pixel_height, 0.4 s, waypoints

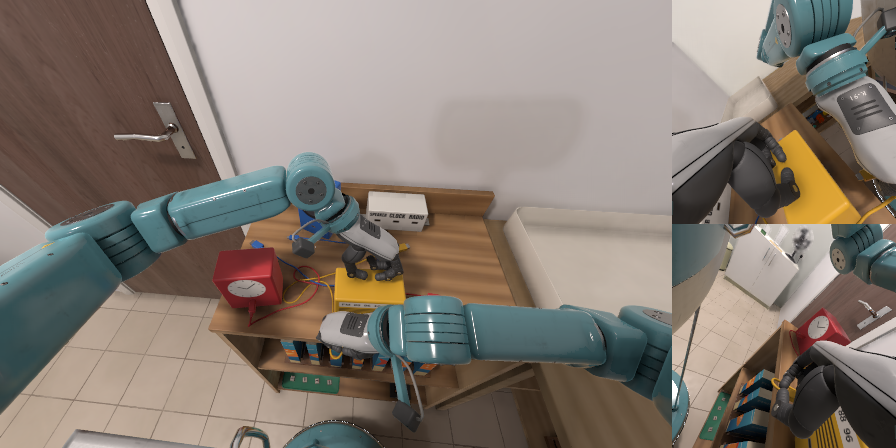R 11 496 137, 0 100 1, -91 -1 42, 0, tips 17 39 106, 19 52 109, 7 45 62. L 64 428 240, -1 99 -15, -100 0 6, 4, tips 17 -33 106, 18 -60 108, 6 -43 75. Base. Head 6 49. Camera 543, 0 75 66, 100 0 0

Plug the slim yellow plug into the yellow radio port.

R351352039502489505500t504523484i505478482m500500499 L369282101500500500499t500500500i500500500m500500500 B500500500 E499500
